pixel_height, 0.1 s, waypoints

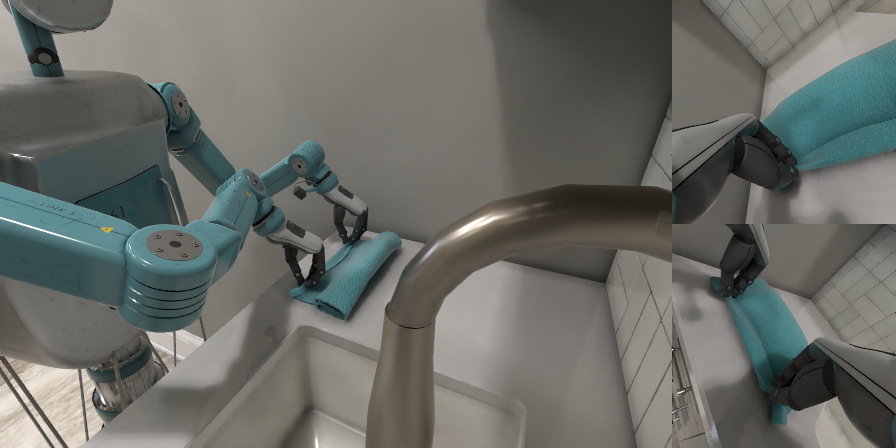R -67 432 641, 0 100 0, 100 0 -3, 0, tips 15 37 125, 19 53 126, 6 51 126. L 30 433 813, 0 100 0, -99 0 13, 0, tips 15 -36 125, 21 -49 125, 5 -48 126. Base. Camera 460, -1 43 90, 100 1 0

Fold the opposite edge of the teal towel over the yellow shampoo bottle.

R305278029t502511495i502498498m498503498 L350238028t502488495i500499499m499494499 B501500500
